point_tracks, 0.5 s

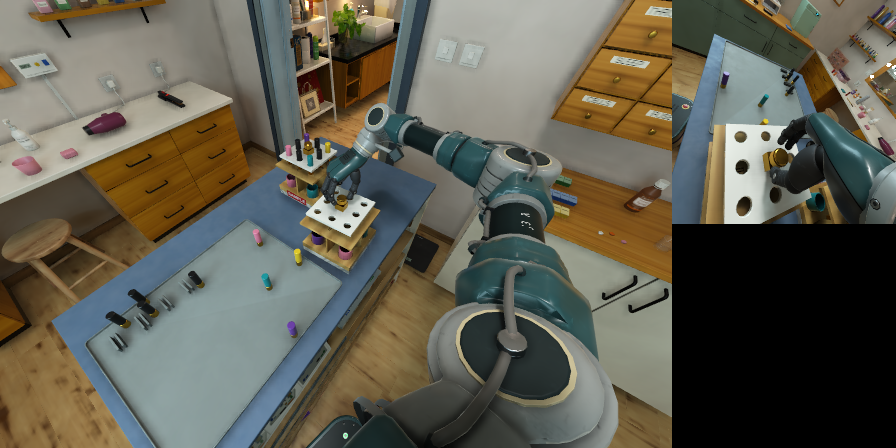R 16 -75 715, -5 69 72, -92 26 -30, 35, tips 15 22 124, 23 72 125, 6 72 125, -10 40 66, -21 39 59. Base. Head -39 48. Camera 713, 2 -65 -76
0: (343.7, 159.6, 0.628)
1: (349.6, 194.3, 0.724)
2: (331.7, 198.7, 0.707)
3: (0.015, 0.022, 0.124)
4: (0.023, 0.072, 0.125)
5: (0.006, 0.072, 0.125)
6: (-0.010, 0.040, 0.066)
7: (-0.021, 0.039, 0.059)
base: (0.000, 0.000, 0.000)
head: (-0.683, 0.837)

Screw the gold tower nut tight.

0: (344.5, 160.0, 0.631)
1: (346.8, 193.3, 0.729)
2: (335.8, 200.3, 0.706)
3: (0.015, 0.027, 0.124)
4: (0.023, 0.066, 0.125)
5: (0.006, 0.066, 0.125)
